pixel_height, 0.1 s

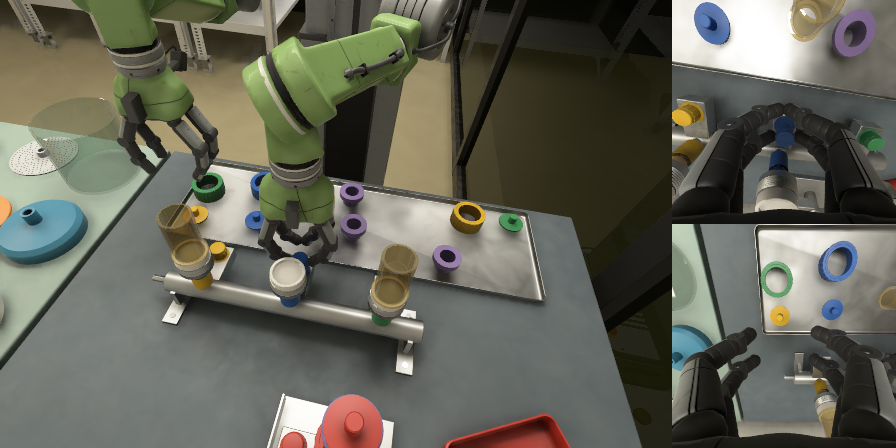R -229 372 436, 0 100 0, 99 0 -16, 60, tips 19 -38 147, 18 38 147, -18 38 147, -18 -38 147. L -35 434 322, 0 100 0, 100 0 -6, 0, tips 19 6 146, 18 -7 146, -18 -17 147, -18 20 147. Base. Camera 518, 3 76 65, 100 -4 0

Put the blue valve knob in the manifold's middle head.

R177160147500500500499t500500500i500500500m500500500r500500500 L300251074t500497499i500504498m500504499r500496499 B500500500
